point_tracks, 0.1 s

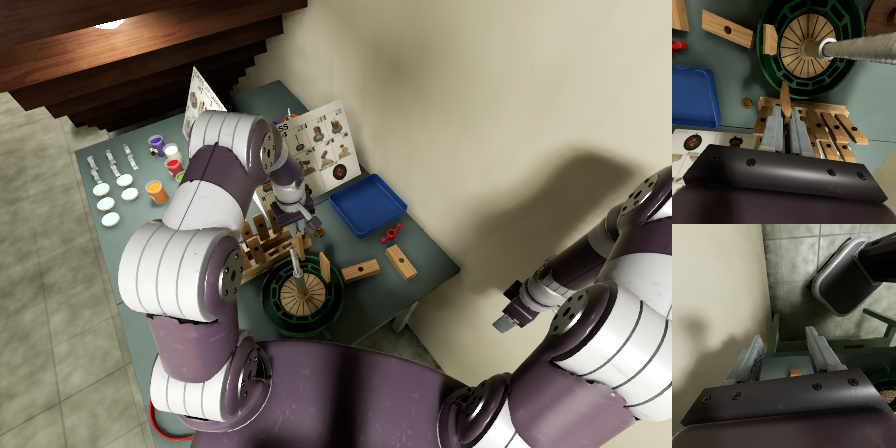R 411 221 769, 0 57 82, -76 53 -37, 60. L -105 17 865, -1 56 83, -87 40 -28, 11. Base. Camera 975, 0 -57 -82
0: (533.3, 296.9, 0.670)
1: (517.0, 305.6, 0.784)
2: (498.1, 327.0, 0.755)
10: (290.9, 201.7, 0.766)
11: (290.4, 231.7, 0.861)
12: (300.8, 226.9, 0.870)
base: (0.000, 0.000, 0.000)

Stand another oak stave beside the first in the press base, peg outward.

0: (533.4, 297.0, 0.670)
1: (517.1, 305.8, 0.784)
2: (498.1, 327.1, 0.754)
10: (301.0, 203.3, 0.757)
11: (302.2, 233.4, 0.852)
12: (307.6, 228.7, 0.860)
